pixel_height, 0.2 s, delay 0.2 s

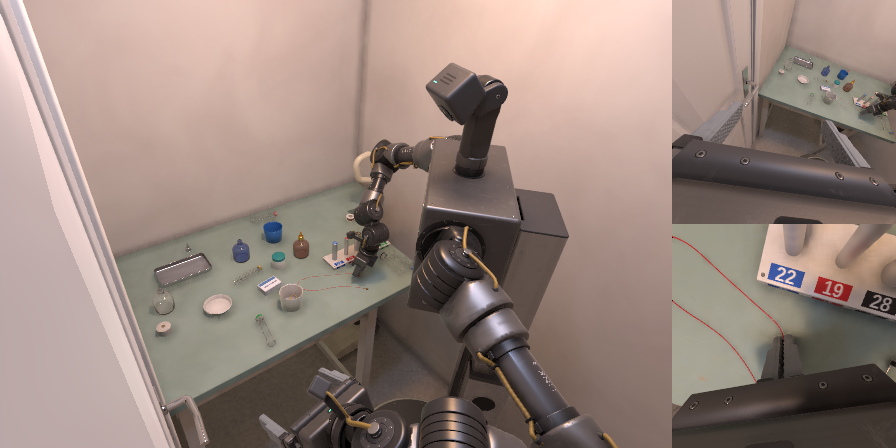R 104 1023 1181, -27 95 13, 44 0 90, 3. L -45 600 386, -59 48 65, 73 -3 69, 110. Base. Camera 1037, 1 56 83, 100 -3 0

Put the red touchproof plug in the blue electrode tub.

R355271018500500500497 L297397437 B500500500
